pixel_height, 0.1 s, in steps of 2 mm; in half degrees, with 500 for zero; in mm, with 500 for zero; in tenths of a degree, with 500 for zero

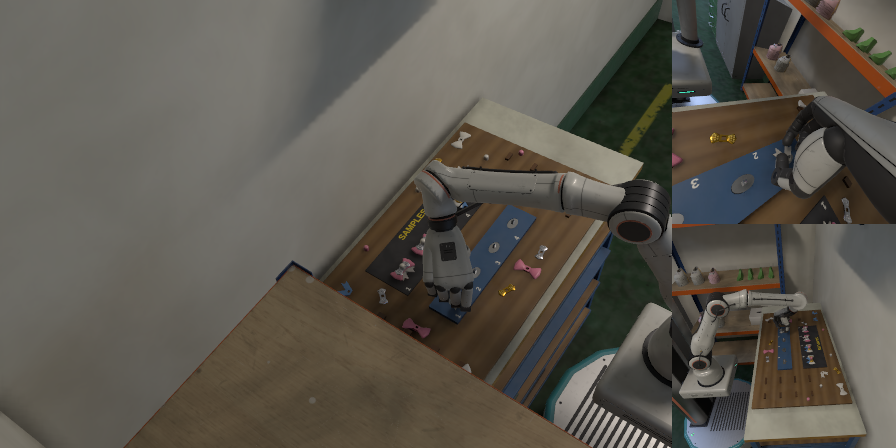R 127 1451 886, 9 100 1, 1 1 -100, 6, tips 24 47 155, 25 86 156, 9 63 100, -14 57 88, -31 56 82. Base. Camera 2332, -9 79 61, 99 12 0

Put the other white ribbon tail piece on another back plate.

R461282450500506500499t500500500i500500500m500500503r500500503l501500503 B500500500
